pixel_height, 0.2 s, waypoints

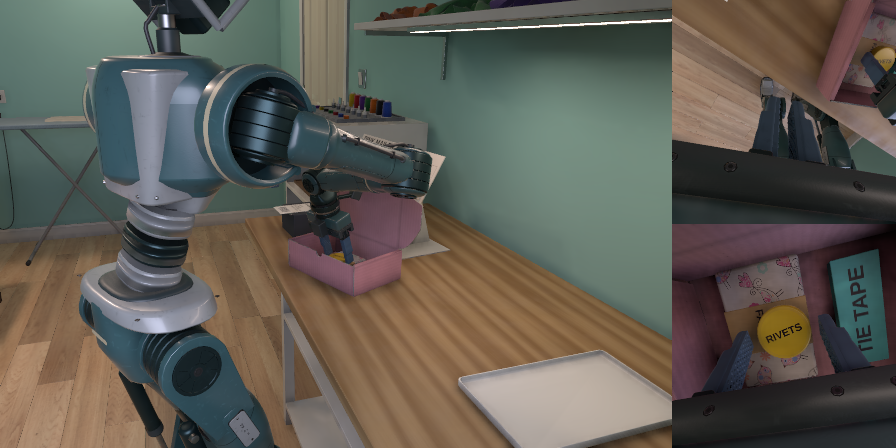R 11 487 1256, 23 95 20, 67 -1 -74, 66. L -163 340 1385, 11 99 -12, 66 -16 -74, 10. Base. Camera 530, 0 31 95, 100 -1 0

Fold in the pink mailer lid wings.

R337237086500500501497 L271182191 B500500500
